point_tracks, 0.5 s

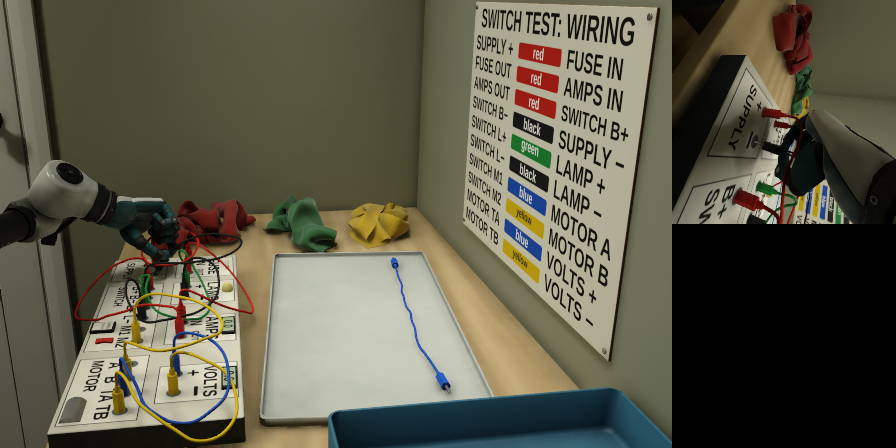R -280 57 1215, 72 69 2, 26 -30 92, 0, tips 17 37 106, 20 51 108, 7 45 63, -10 43 56, -22 42 51. Base. Camera 503, 0 -95 -31
0: (123.3, 208.0, 1.213)
1: (170.8, 258.0, 1.206)
2: (176.3, 254.1, 1.224)
3: (0.017, 0.037, 0.106)
4: (0.020, 0.051, 0.108)
5: (0.007, 0.045, 0.063)
6: (-0.010, 0.043, 0.056)
7: (-0.022, 0.042, 0.051)
base: (0.000, 0.000, 0.000)

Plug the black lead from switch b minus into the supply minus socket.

0: (111.1, 208.4, 1.215)
1: (161.6, 254.2, 1.204)
2: (167.2, 250.3, 1.222)
3: (0.019, 0.049, 0.100)
4: (0.021, 0.041, 0.101)
7: (-0.021, 0.041, 0.051)
